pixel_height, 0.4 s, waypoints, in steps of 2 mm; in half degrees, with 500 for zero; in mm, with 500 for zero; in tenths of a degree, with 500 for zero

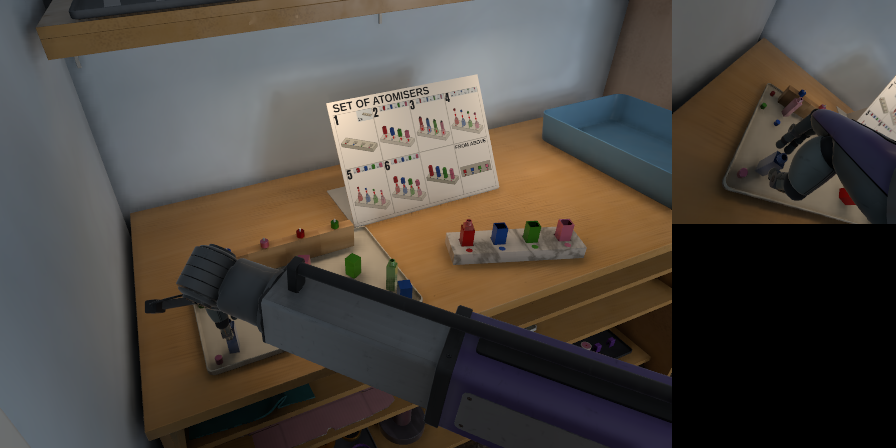R -216 597 569, 0 100 0, -15 0 99, 30, tips 15 25 122, 23 70 123, 6 70 123, -9 31 78, -19 32 70. Base. Camera 1466, -3 57 82, 100 5 0

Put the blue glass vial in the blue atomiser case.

R228322435500500500485t500507501i500491499m500491500r500500499l500500500 B500500500
